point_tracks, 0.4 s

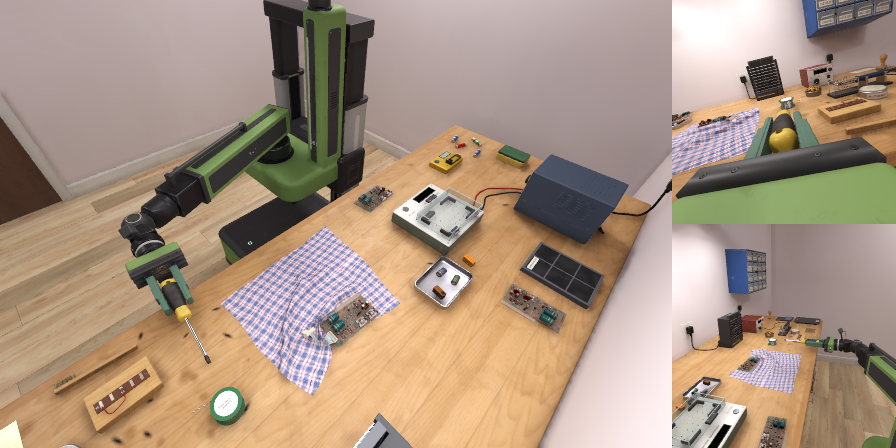R -327 163 670, 62 60 -50, -78 43 -46, 33. Camera 646, 3 -71 -70
0: (156.6, 263.2, 0.731)
1: (189.2, 295.0, 0.682)
2: (163.5, 308.8, 0.658)

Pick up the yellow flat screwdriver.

0: (148.8, 249.5, 0.698)
1: (174.0, 285.8, 0.641)
2: (163.6, 291.1, 0.632)
